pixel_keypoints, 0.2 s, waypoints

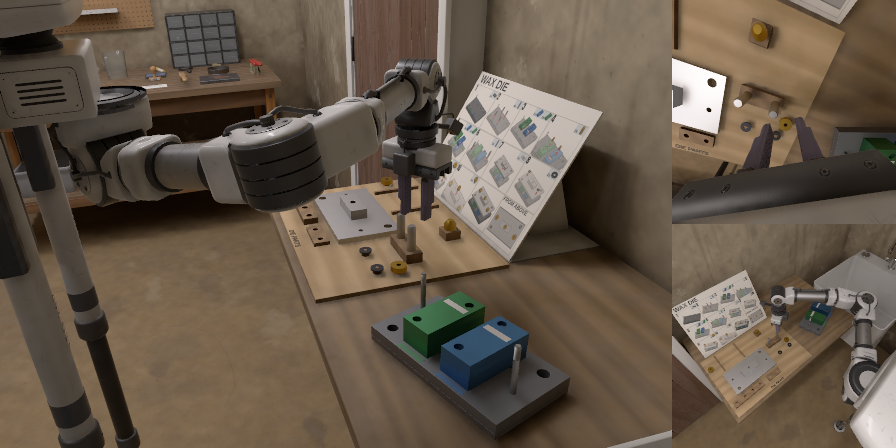R 140 -25 965, 5 90 43, 73 26 -63, 32. Base. Camera 519, -5 -90 -43

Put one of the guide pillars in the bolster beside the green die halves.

R575375514563467514586478515 B500500500
